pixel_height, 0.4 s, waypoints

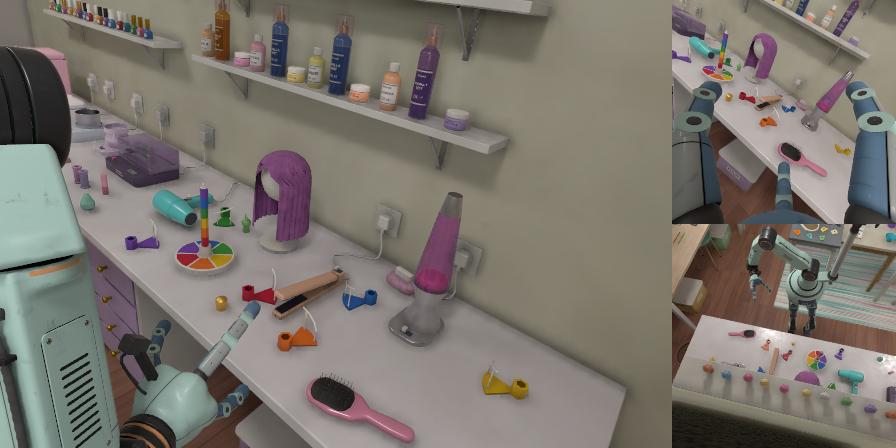R -108 434 441, 22 7 97, 97 5 -23, 142, tips 0 -82 147, 71 41 147, -71 41 147. Base. Camera 693, 6 46 89, 99 -12 0

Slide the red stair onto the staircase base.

R222342259497500501496t500508500i493496500m507496500 B500500500
